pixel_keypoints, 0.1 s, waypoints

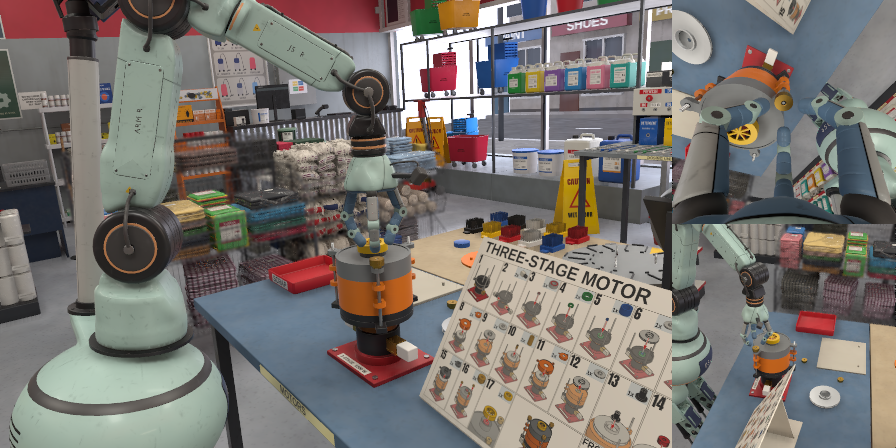R 68 28 932, 8 97 24, -89 18 -41, 38, tips 0 -27 147, 23 13 146, -23 13 147. Base. Camera 1327, -8 -97 -24

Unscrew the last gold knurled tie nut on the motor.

R535440505551536504526544506t500502500i498499500m502499500 B499500500
